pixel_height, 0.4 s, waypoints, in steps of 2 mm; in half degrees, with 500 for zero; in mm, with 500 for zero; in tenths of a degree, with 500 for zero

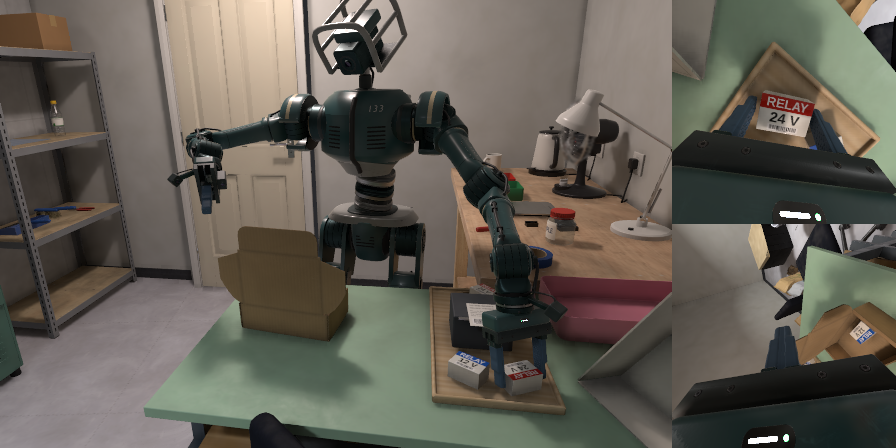R -302 270 978, 17 46 -87, -8 89 45, 0. L 317 522 687, 7 96 -26, -96 0 -27, 73. Base. Camera 1393, -1 31 95, 100 3 0

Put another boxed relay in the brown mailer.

L519374435500500500494 B500500500
